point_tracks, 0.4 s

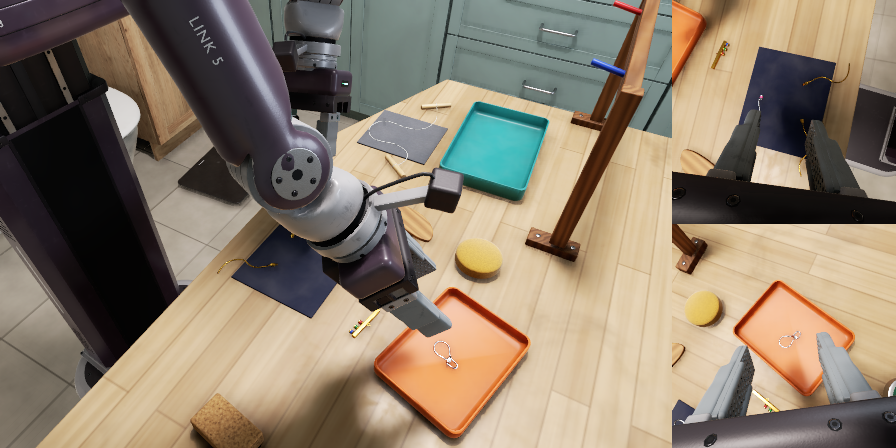R 91 71 492, 60 53 61, 7 72 -69, 60. L -40 -74 633, -8 96 29, -89 -20 41, 43. Camera 531, 0 -69 -72
0: (357.2, 231.7, 0.419)
1: (417.3, 262.4, 0.519)
2: (433.2, 327.2, 0.464)
10: (309.8, 69.3, 0.599)
11: (283.2, 162.3, 0.646)
12: (325.4, 169.5, 0.620)

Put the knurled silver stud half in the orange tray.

done
